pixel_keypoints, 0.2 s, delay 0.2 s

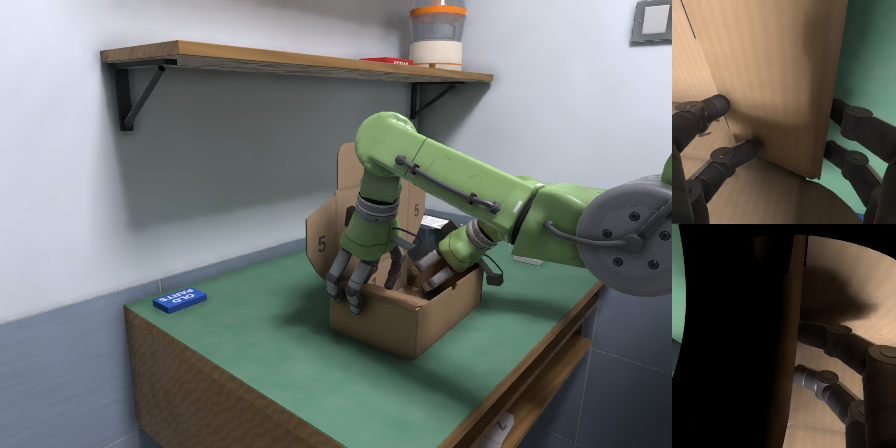R 177 100 932, -49 52 70, -63 34 -69, 5, tips 18 -5 144, 18 16 143, -18 12 144, -18 -8 146. L 43 106 750, -10 82 56, -67 36 -65, 68, tips 18 37 146, 18 -47 147, -18 -27 145, -18 38 146. Base. Camera 366, 1 -97 -26

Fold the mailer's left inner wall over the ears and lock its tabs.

R630544502591579503586585507t500510495i500493498m500485493r500519489 L554537488519619522526612465t500466491i500546489m500531490r500456487 B500500500
